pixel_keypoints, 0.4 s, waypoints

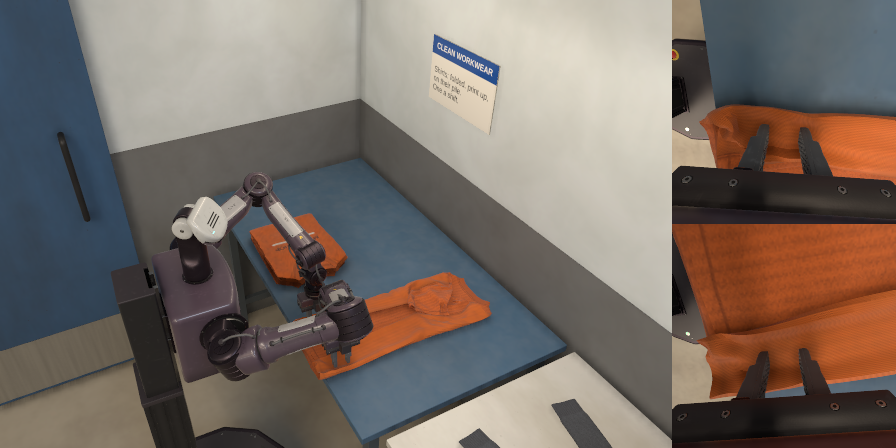R 16 428 1834, 2 81 58, 92 -24 31, 33. L -67 324 1981, 2 81 58, 92 -24 31, 33. Base. Camera 2237, -1 -81 -58

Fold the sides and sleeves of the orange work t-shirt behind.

R499665497491709497507701497 L472606497480641497467647498
